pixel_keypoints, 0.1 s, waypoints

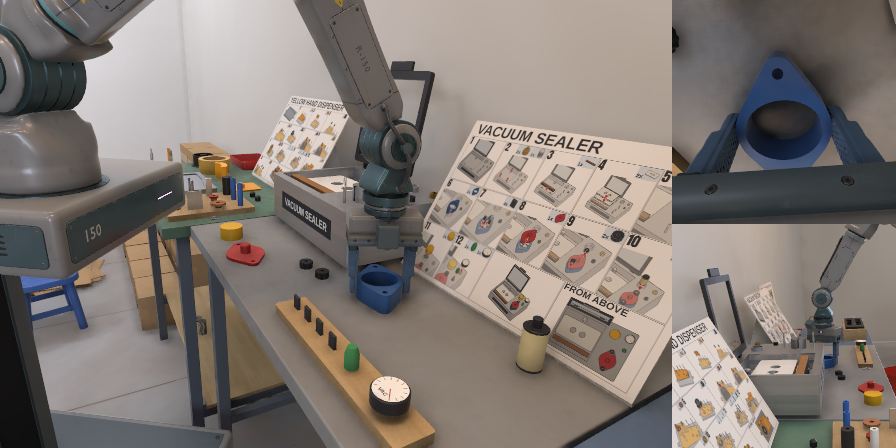R 69 96 700, -4 94 33, 100 1 8, 74. Camera 337, 3 -95 -32

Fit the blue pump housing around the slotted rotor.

R549399490518509497571513484
